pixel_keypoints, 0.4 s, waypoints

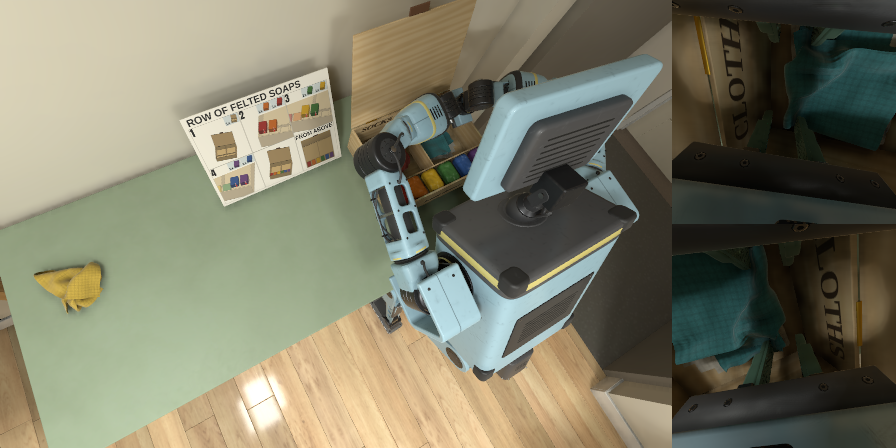R 365 -372 1202, -27 1 96, -36 -93 -9, 32. L 272 -339 1178, -17 -5 98, 21 97 9, 32. Base. Camera 1868, 10 -30 -95

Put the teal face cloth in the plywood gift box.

R644286392625331398617309407 L611304388597345396593322405 B500500500
